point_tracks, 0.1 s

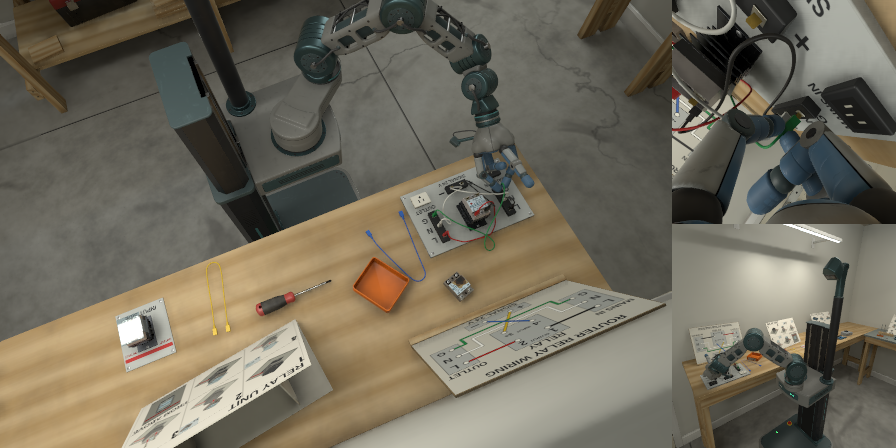R 433 -105 1180, 30 92 25, 94 -34 11, 0, tips 0 -12 158, -23 0 98, 0 7 154, -127 0 135. Base. Camera 1996, -7 -38 -92
0: (490.9, 138.4, 1.149)
1: (497.3, 184.1, 1.179)
2: (504.2, 181.6, 1.181)
3: (0.000, -0.012, 0.158)
4: (-0.023, 0.000, 0.098)
5: (0.000, 0.007, 0.154)
6: (-0.127, 0.000, 0.135)
base: (0.000, 0.000, 0.000)

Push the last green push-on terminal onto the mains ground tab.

0: (492.2, 138.2, 1.155)
1: (497.2, 184.2, 1.182)
2: (503.9, 181.9, 1.185)
3: (0.000, -0.008, 0.156)
5: (0.000, -0.001, 0.150)
6: (-0.126, 0.000, 0.136)
